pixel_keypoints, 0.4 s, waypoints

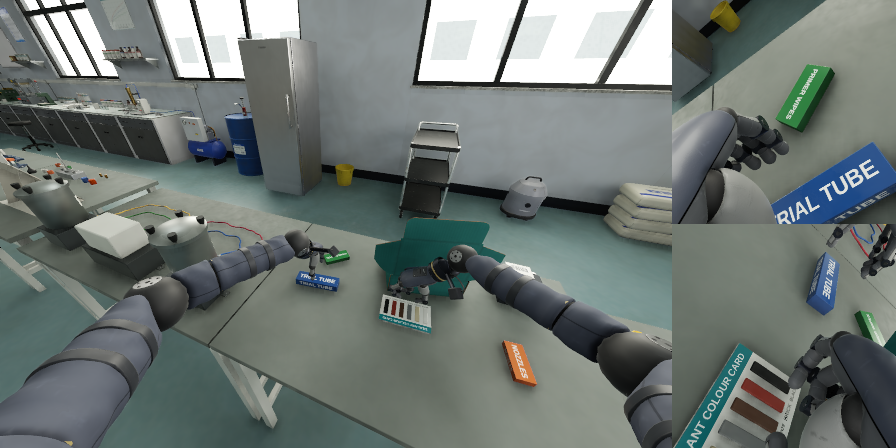R 225 241 707, 0 82 57, -95 -17 26, 24, tips 17 20 106, 16 74 107, 6 44 74, -10 40 66, -22 39 59. L -69 155 798, 0 82 57, -23 55 -80, 71, tips 15 -4 124, 21 -90 126, 4 -89 125, -12 -91 121, -27 -91 109. Base. Head 4 35. Camera 666, 0 -82 -57

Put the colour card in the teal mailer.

R576578512578620510561613513t500498500i500501500m500500500r500500500l500500500 L478529510477579516483556504t500495500i500503500m500503500r500503500l499501500 B500500500
